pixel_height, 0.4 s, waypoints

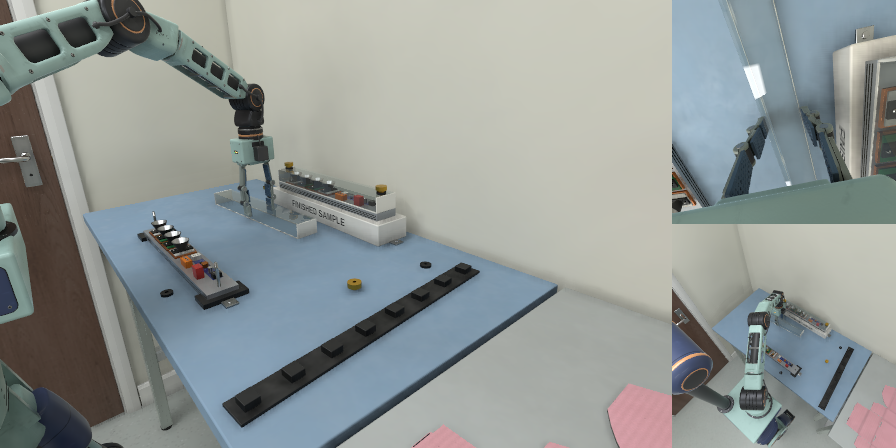R -224 323 1055, 0 100 0, 74 0 67, 57. Base. Camera 355, -2 34 94, 100 4 0

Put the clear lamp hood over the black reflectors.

R253194068500500500491 B500500500
